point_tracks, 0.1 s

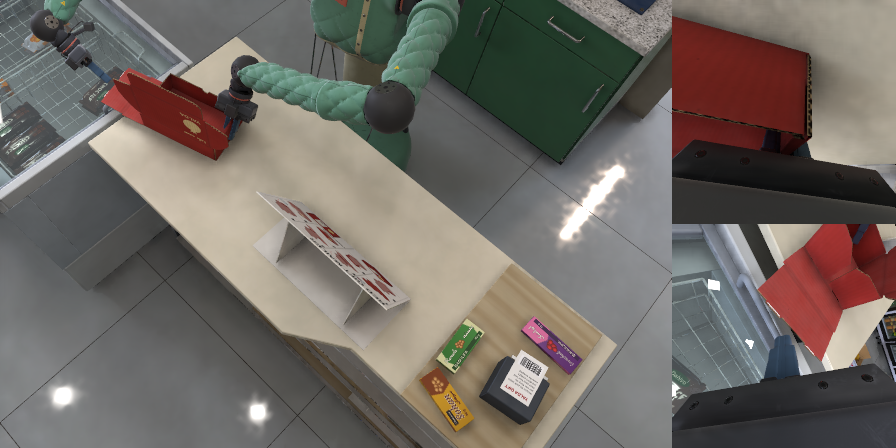R -706 -447 1778, 60 59 54, 41 36 -84, 0. L -321 -269 1733, -34 76 56, 89 44 -5, 9. Base. Camera 1499, 5 -43 -90
0: (72.0, 48.0, 1.712)
1: (104.8, 76.9, 1.786)
2: (105.3, 77.9, 1.769)
10: (237.9, 98.0, 1.666)
11: (232.2, 135.3, 1.732)
12: (223.7, 131.1, 1.734)
base: (0.000, 0.000, 0.000)

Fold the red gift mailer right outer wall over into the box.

0: (80.2, 55.6, 1.728)
1: (112.5, 83.9, 1.801)
2: (113.0, 84.9, 1.784)
10: (238.3, 98.3, 1.667)
11: (231.2, 134.9, 1.733)
12: (225.2, 131.9, 1.734)
